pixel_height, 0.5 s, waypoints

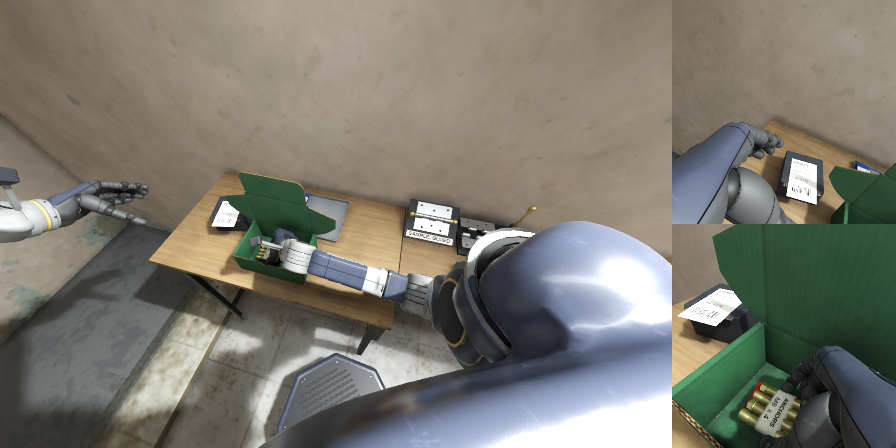R -211 635 371, -55 83 0, 0 1 100, 34, tips 16 11 124, 14 75 125, 6 45 63, -10 43 56, -22 41 51. L -458 393 355, 67 67 32, 43 0 -90, 96, tips 15 12 123, 21 -106 124, 4 -106 125, -13 -107 122, -28 -104 102. Base. Camera 685, 0 80 60, 100 0 0

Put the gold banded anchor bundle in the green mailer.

R270250048500500500484t500508499i501492499m500499500r500500500l501499501 L140203293 B500500500
